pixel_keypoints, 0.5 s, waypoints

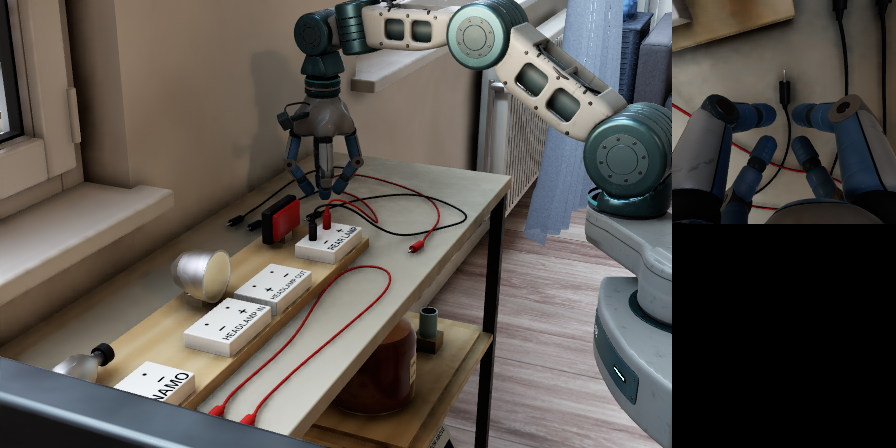R -22 -67 1567, 0 93 37, -12 -37 92, 29, tips 0 -24 157, 24 0 157, 0 25 157, -24 0 158. Base. Camera 576, 0 -93 -37

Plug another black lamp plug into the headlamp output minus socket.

R484374507486482505482465508i500500500m500500500r500500500
